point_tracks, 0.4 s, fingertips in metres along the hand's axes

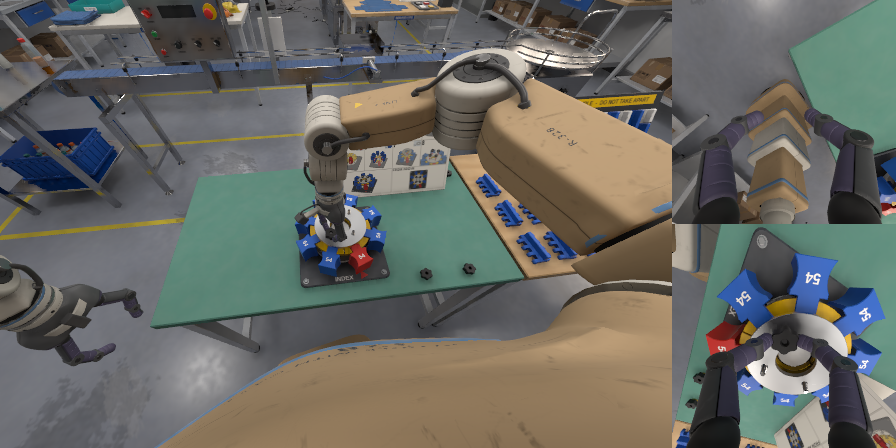R -13 23 603, 0 58 82, -57 -67 48, 24, tips 0 -20 145, 0 21 146. L -411 203 430, 0 58 82, 29 -78 55, 47, tips 0 32 146, 0 -32 146. Base. Head -17 54. Camera 621, 0 -58 -81
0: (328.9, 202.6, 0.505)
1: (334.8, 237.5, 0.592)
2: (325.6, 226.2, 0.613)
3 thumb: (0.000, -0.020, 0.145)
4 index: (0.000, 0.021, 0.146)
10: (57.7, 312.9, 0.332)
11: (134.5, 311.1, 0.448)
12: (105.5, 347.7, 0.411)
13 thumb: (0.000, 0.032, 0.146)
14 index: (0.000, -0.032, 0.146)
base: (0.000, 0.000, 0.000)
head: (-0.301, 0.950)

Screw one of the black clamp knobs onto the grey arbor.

0: (328.9, 201.9, 0.505)
1: (335.7, 238.1, 0.590)
2: (324.2, 224.5, 0.615)
3 thumb: (0.000, -0.025, 0.146)
4 index: (0.000, 0.027, 0.146)
10: (57.5, 312.9, 0.332)
11: (134.4, 311.0, 0.449)
12: (105.4, 347.7, 0.411)
head: (-0.299, 0.950)
